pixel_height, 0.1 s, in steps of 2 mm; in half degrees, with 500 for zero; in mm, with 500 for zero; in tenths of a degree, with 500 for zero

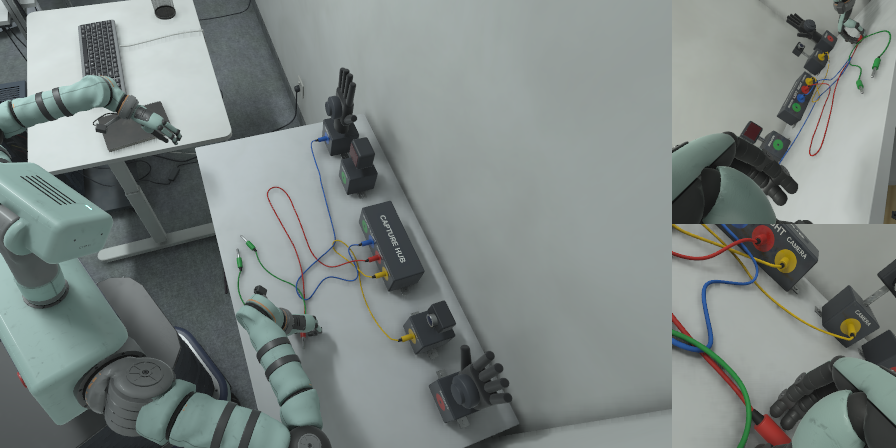R 4 1060 301, 0 100 0, 100 0 9, 23, tips 12 21 104, 18 57 105, 3 57 105. L -386 944 792, 38 93 3, -89 35 30, 24, tips 13 -21 104, 18 -57 105, 3 -58 106. Base. Camera 1872, 7 86 50, 100 -8 0

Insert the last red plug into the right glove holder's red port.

R302329406500500500497t500503500i500498500m500497500 L169139464500500500501t500500500i500500500m500500500 B500500500
